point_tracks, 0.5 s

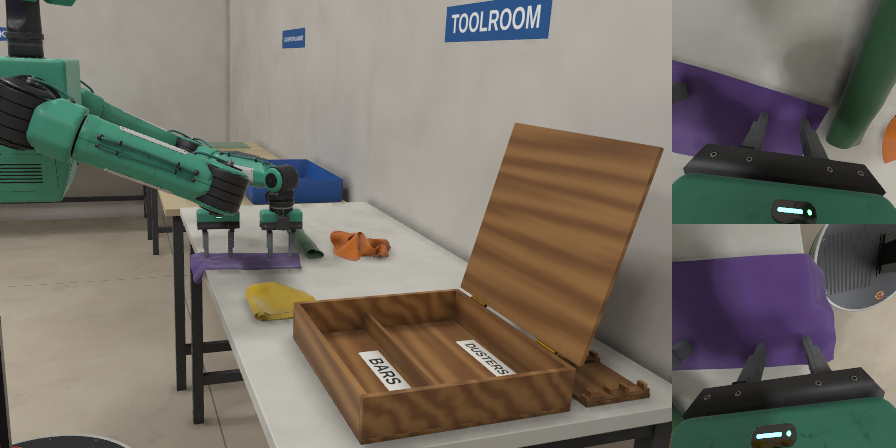R -320 79 1752, -3 97 24, -97 3 -25, 53. L -152 81 1772, -3 97 24, 97 -3 25, 46. Base. Camera 1378, 4 -97 -24
0: (216.9, 209.2, 1.723)
1: (231.0, 251.6, 1.761)
2: (203.9, 252.8, 1.743)
10: (280.1, 209.9, 1.744)
11: (291.4, 251.9, 1.781)
12: (267.8, 252.9, 1.764)
base: (0.000, 0.000, 0.000)

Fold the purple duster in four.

0: (216.5, 209.4, 1.725)
1: (230.3, 251.5, 1.766)
2: (203.5, 253.2, 1.742)
10: (278.8, 208.8, 1.761)
11: (289.8, 250.1, 1.801)
12: (266.9, 251.7, 1.779)
